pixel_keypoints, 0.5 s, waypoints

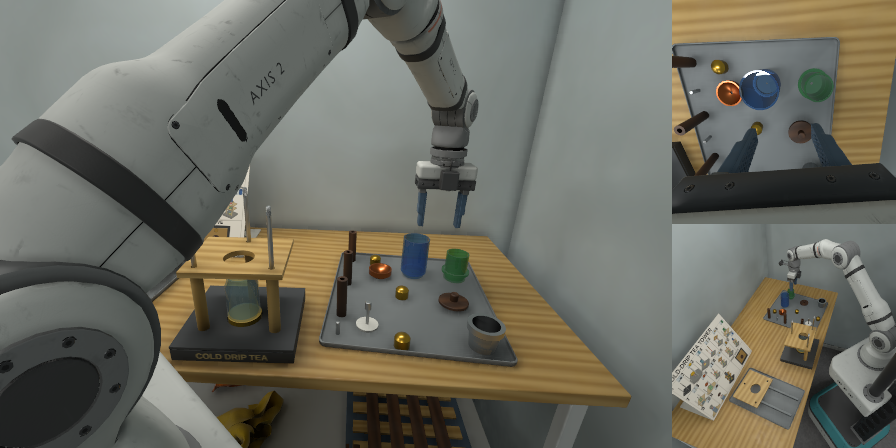R 218 -7 720, -2 93 36, 100 5 -7, 65. Base. Camera 414, 2 -93 -37

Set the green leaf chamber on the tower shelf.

R631442568603518566641521564 B500500500
